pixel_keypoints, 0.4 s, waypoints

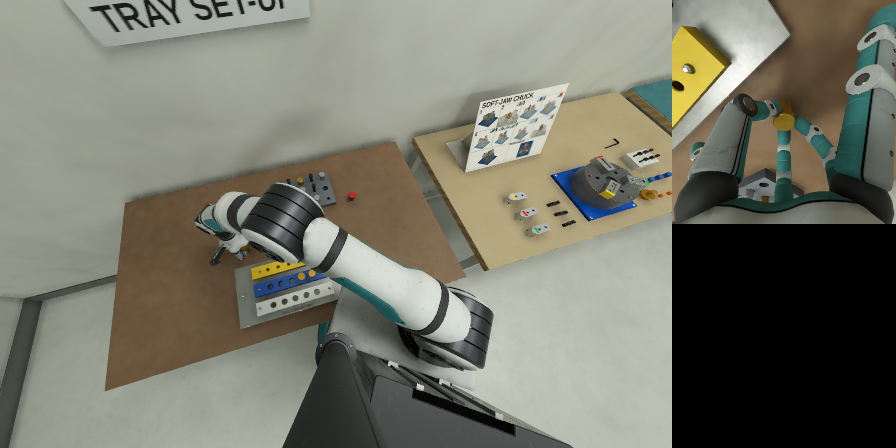R -355 91 870, 0 41 91, -22 -89 40, 24, tips 0 -19 146, 109 -36 132, 12 17 146, -12 16 147, -111 -36 131. Base. Head 18 66. Camera 875, 0 -41 -91

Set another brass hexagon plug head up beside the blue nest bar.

R393514477407536483406526476t500515491i492502507m492489493r508488492l509503507 B500500500
